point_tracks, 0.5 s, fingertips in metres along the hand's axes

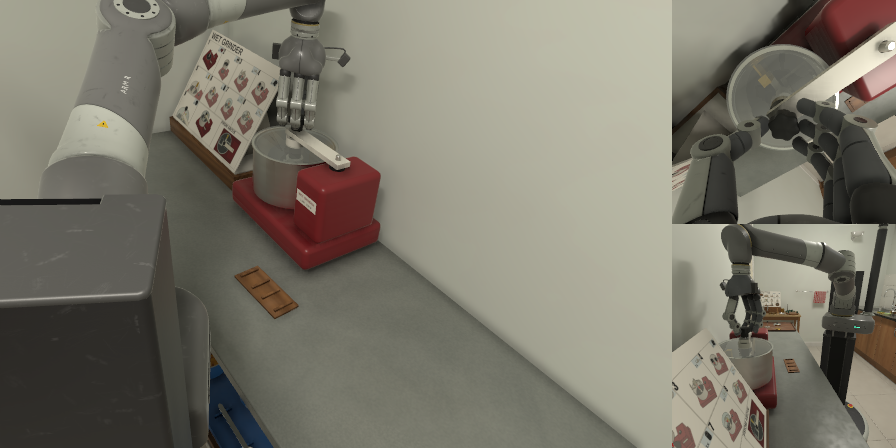R -89 -252 1077, -13 82 56, -4 56 -83, 38, tips 0 -31 176, 30 25 178, 0 30 178, -30 24 178. Base. Camera 691, 12 -81 -57
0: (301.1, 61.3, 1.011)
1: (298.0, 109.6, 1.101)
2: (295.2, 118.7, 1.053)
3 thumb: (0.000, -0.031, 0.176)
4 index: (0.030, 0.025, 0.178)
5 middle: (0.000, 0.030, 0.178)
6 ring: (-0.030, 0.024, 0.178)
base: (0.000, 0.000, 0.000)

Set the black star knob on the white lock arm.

0: (300.9, 61.6, 1.009)
1: (305.9, 113.6, 1.086)
2: (288.4, 114.7, 1.069)
3 thumb: (0.000, -0.026, 0.175)
5 middle: (0.000, 0.023, 0.176)
